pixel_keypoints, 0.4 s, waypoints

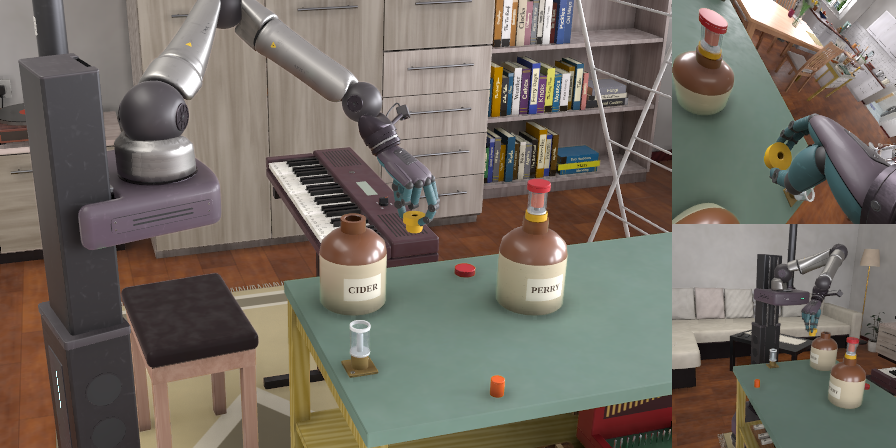R 149 -18 1834, 0 92 39, 79 23 -56, 34, tips 16 23 124, 25 72 126, 6 71 125, -10 43 56, -22 42 51. Base. Camera 927, 0 -92 -38

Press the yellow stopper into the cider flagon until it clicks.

R533368533525451530540458534t505539484i497478494m499481493r500500499l501500500 B500500500
